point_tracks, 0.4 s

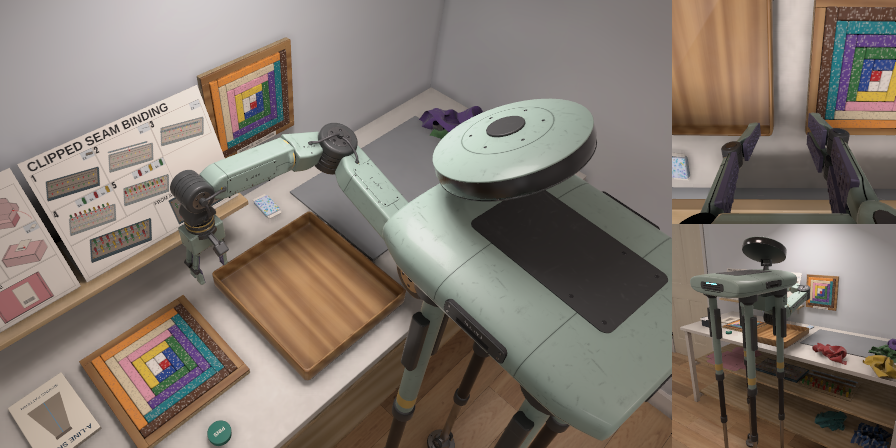R -297 99 1311, -2 67 74, -73 50 -47, 60. Base. Camera 1203, 2 -67 -74
0: (201.3, 231.4, 1.222)
1: (223.2, 256.2, 1.329)
2: (194.9, 274.2, 1.292)
base: (0.000, 0.000, 0.000)

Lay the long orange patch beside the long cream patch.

done
